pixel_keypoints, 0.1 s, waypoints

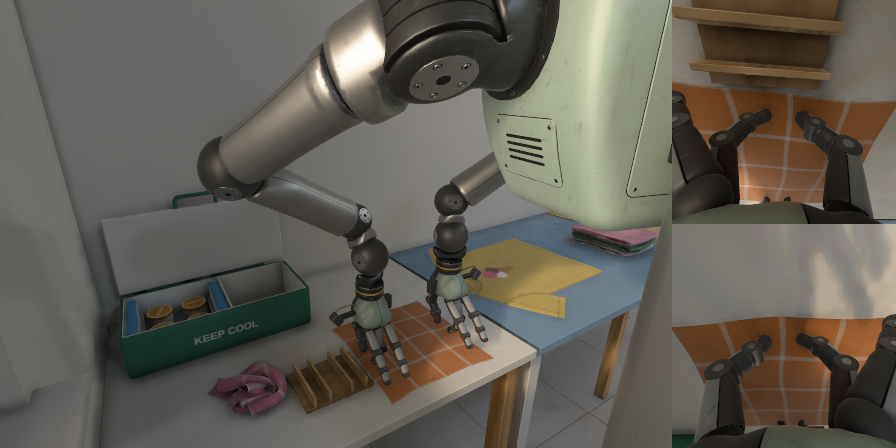R 269 244 936, 4 94 34, 46 29 -84, 28, tips 0 -23 145, 23 102 129, 0 22 146, -23 102 129. L 74 285 843, 2 94 34, -46 -29 84, 27, tips 0 23 145, 23 -102 129, 0 -22 146, -23 -103 129. Base. Camera 573, -3 -94 -34

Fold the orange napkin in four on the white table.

R610583501601641498612653504t500504500i500500500m500496500r500500500 L532622501527683497536698504t500495500i500501500m500504500r500499500 B500500500
